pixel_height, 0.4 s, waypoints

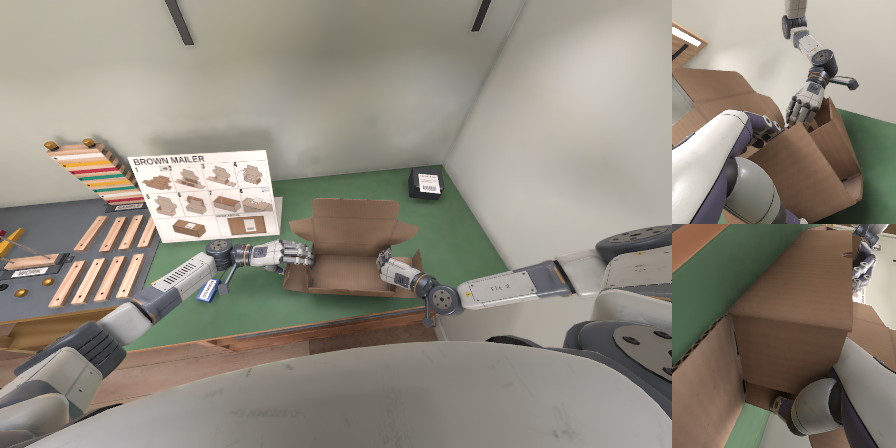R 169 658 329, 2 51 86, -100 -1 3, 0, tips 16 40 124, 21 51 126, 4 51 125, -12 51 121, -28 49 109. L -120 640 296, 71 71 2, -71 71 -2, 96, tips 15 14 122, 21 -105 124, 4 -106 125, -12 -107 122, -27 -102 104. Base. Head -9 54. Camera 705, 0 81 58, 100 0 0

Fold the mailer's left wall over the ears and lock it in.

R387260038498499499500t508539476i495467480m500493497r500499500l500500500 L304261096500500500500t500496502i500500500m500500499r500500500l499497498 B500500500 E500500
